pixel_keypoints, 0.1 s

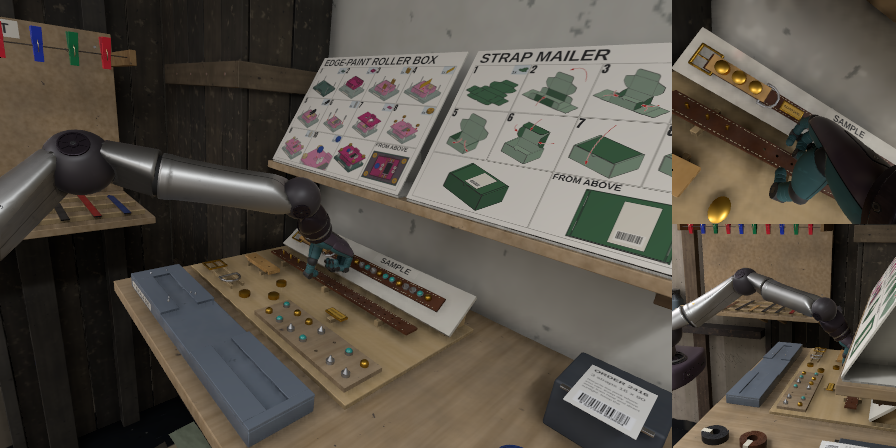R -29 117 868, -19 90 40, 75 -13 65, 21, tips 16 21 106, 17 72 107, 6 43 74, -10 40 66, -21 39 60. Base. Camera 402, 8 -95 -30

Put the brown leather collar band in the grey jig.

R497507501478580500495573505t500500500i499500500m500500499r500500499l500500500
